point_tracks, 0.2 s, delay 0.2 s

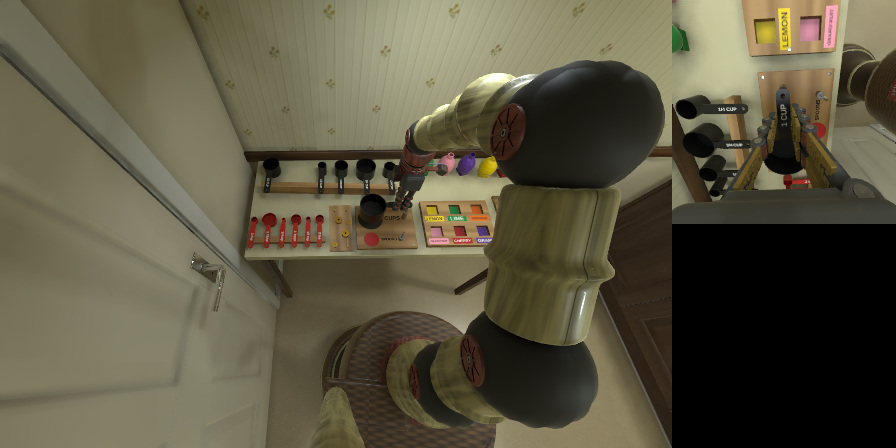R 205 -71 877, 0 47 88, 1 88 -47, 21. Camera 867, 0 -46 -89
0: (407.4, 177.9, 0.771)
1: (397.9, 195.6, 0.887)
2: (399.4, 206.4, 0.867)

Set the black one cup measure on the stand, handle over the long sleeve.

0: (404.8, 185.4, 0.802)
1: (396.1, 202.5, 0.916)
2: (397.2, 210.9, 0.900)
